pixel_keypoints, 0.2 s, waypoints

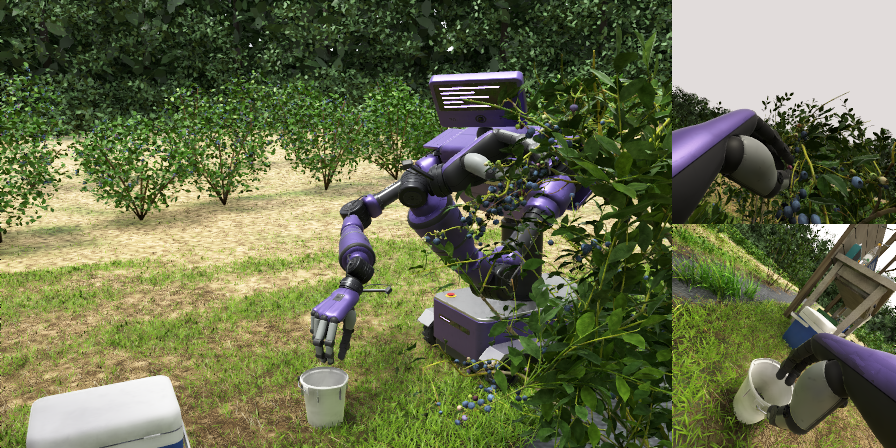R -5 471 2158, -10 99 3, -58 -3 -82, 60, tips 26 39 218, 42 125 220, 11 125 219, -17 70 115, -37 68 104. L 479 -141 1456, 63 30 -72, -59 79 -18, 13, tips 26 -62 218, 37 -102 220, 7 -101 219, -22 -102 213, -48 -106 191. Camera 1123, -2 -98 -20

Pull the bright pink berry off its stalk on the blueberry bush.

R501644500503691498492695502t500500500i500500500m500500500r500500500l500500500 L655395502692418502698405501t500500499i500500500m500499500r500498500l500498500
